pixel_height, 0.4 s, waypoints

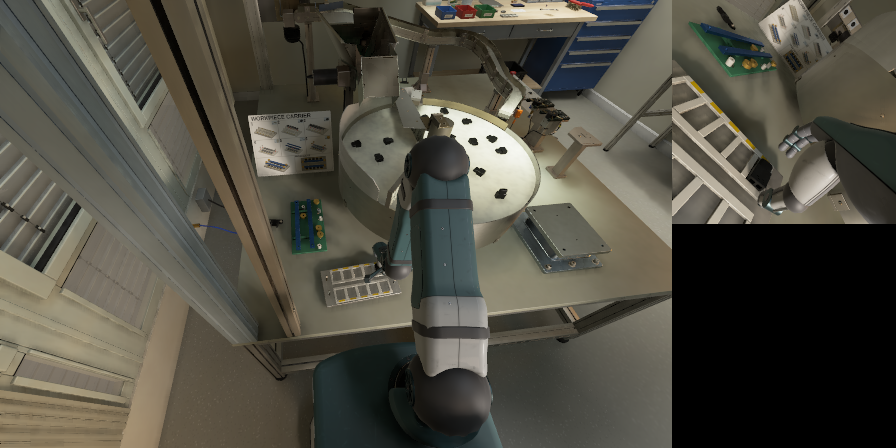R 162 853 494, 15 99 8, -18 -5 98, 61, tips 16 10 124, 24 86 126, 6 86 125. Base. Camera 919, 0 79 62, 100 0 0

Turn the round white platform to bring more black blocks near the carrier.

R391249163501507501510t500494500i500504500m500504500 B500500500
